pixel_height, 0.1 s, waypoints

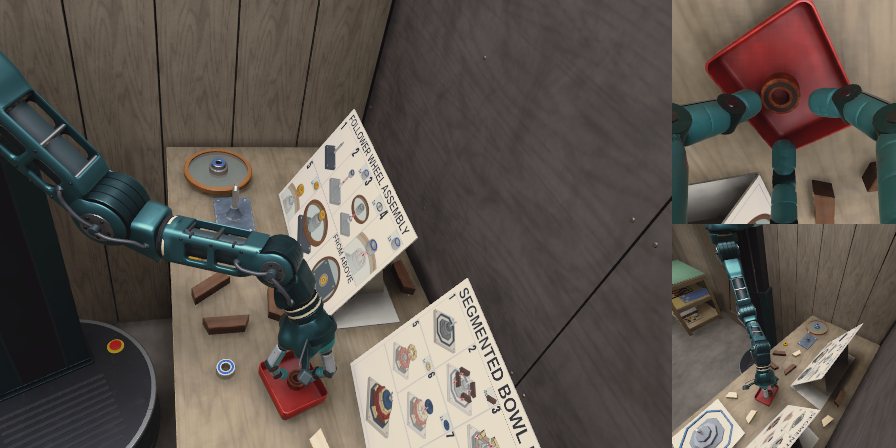R 82 814 495, 1 100 0, -86 1 50, 39, tips 0 -27 152, 24 14 152, -24 14 152. Base. Camera 876, 12 67 73, 98 -18 0

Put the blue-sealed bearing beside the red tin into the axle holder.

R289360075500499500501t500499500i500500500m500500500 B500500500
